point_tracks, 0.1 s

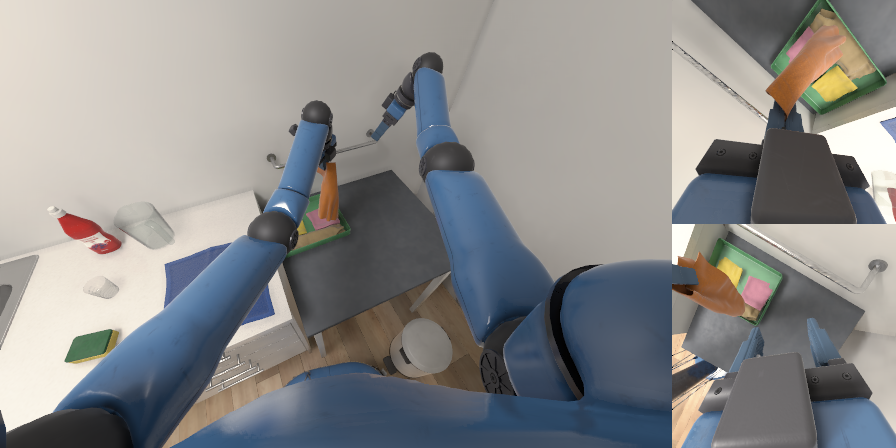R 153 -324 779, -40 37 84, 45 -72 53, 64. L -43 -207 779, 2 28 96, -59 77 -22, 6. Base. Head -10 52. Camera 1631, 0 -61 -79
0: (401.3, 101.2, 0.678)
1: (374.7, 135.9, 0.757)
2: (383.1, 123.9, 0.801)
10: (319.6, 141.9, 0.664)
11: (320.2, 166.3, 0.776)
12: (324.7, 161.0, 0.782)
base: (0.000, 0.000, 0.000)
head: (-0.176, 0.909)

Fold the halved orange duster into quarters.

0: (404.4, 98.2, 0.674)
1: (376.6, 132.7, 0.752)
2: (385.9, 121.5, 0.797)
10: (320.9, 142.1, 0.663)
11: (318.8, 165.1, 0.776)
12: (323.8, 160.4, 0.781)
